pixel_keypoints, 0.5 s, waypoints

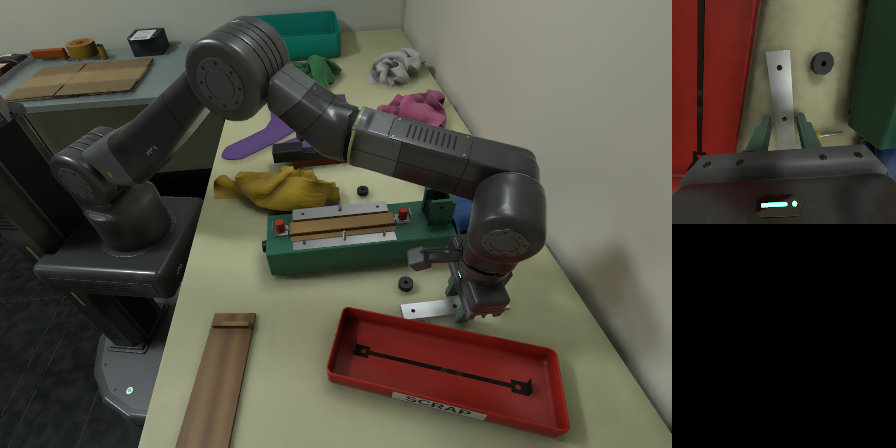R 197 129 581, 2 60 80, -11 -79 60, 36. Base. Camera 529, -4 -71 -71

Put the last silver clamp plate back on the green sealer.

R639563504624640506613598501 B500500500
